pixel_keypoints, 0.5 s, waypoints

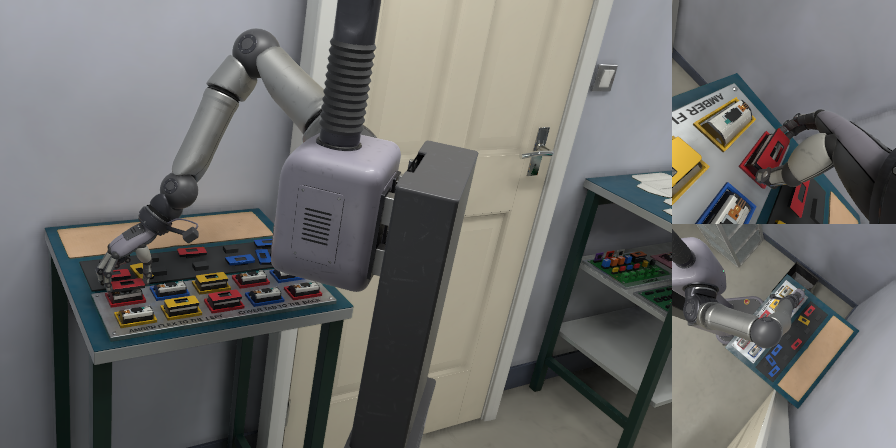R -393 110 1388, -14 90 41, -87 9 -49, 55, tips 13 5 105, 20 72 105, 6 73 105, -9 36 47. Base. Camera 1626, 13 -90 -41

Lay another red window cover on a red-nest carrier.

R292502501306584499274591504t501513500i500494500m500494499r500500500 B500500500
